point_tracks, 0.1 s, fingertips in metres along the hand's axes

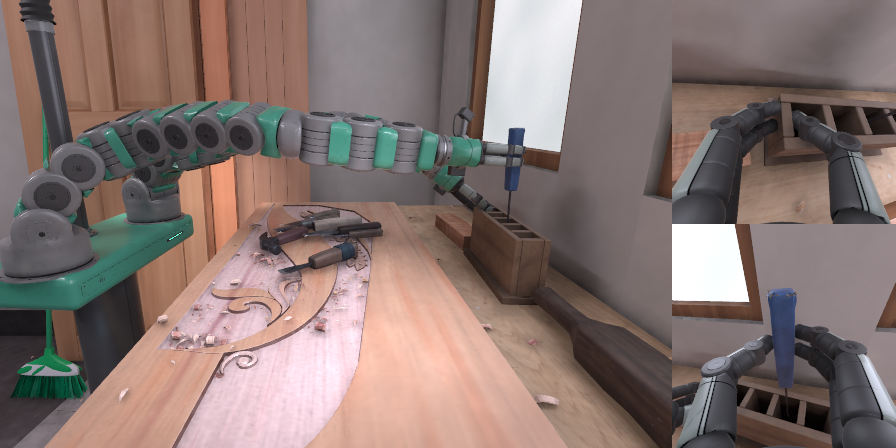R 354 -139 773, 98 2 22, 21 24 -95, 18, tips 0 -18 145, 12 17 146, -12 17 147. L 368 -36 938, 75 65 -11, -18 4 -98, 9, tips 0 14 145, 12 -11 147, -12 -13 147. Camera 333, -1 -96 -26
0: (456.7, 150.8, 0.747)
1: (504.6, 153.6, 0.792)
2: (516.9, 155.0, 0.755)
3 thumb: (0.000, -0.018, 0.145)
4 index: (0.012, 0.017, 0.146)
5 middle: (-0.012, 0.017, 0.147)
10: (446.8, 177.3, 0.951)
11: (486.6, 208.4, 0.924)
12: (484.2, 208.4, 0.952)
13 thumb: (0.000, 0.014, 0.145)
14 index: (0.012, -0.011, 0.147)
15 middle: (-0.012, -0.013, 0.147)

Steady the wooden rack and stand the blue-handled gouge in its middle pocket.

0: (455.0, 172.2, 0.759)
1: (504.6, 174.2, 0.796)
2: (512.0, 175.6, 0.773)
3 thumb: (0.000, -0.010, 0.142)
4 index: (0.012, 0.010, 0.143)
5 middle: (-0.012, 0.009, 0.144)
10: (446.8, 177.4, 0.951)
11: (486.2, 208.5, 0.927)
12: (484.5, 208.5, 0.947)
13 thumb: (0.000, 0.004, 0.141)
14 index: (0.012, -0.003, 0.143)
15 middle: (-0.012, -0.004, 0.144)
